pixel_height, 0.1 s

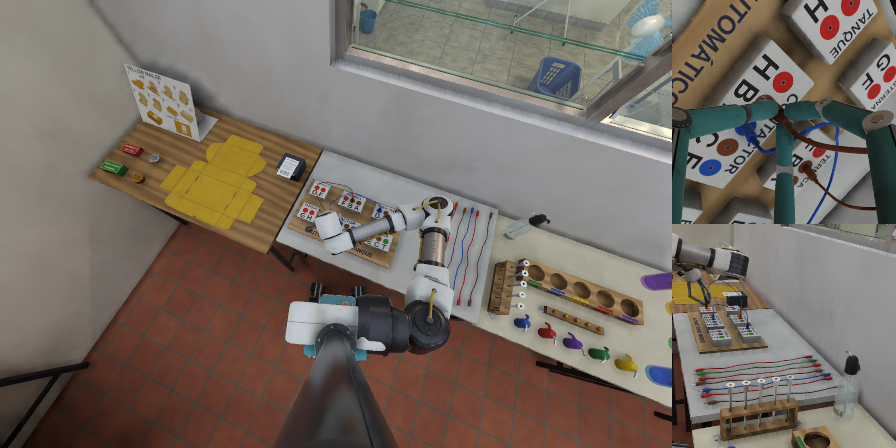R -38 980 403, -3 90 44, 16 -43 89, 7, tips 0 -12 199, 6 3 199, -8 5 200. Base. Camera 1108, 0 93 36, 100 0 0

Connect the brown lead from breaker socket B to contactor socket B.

R332216109500500500493t500505498i498498499m503495499 B500500500
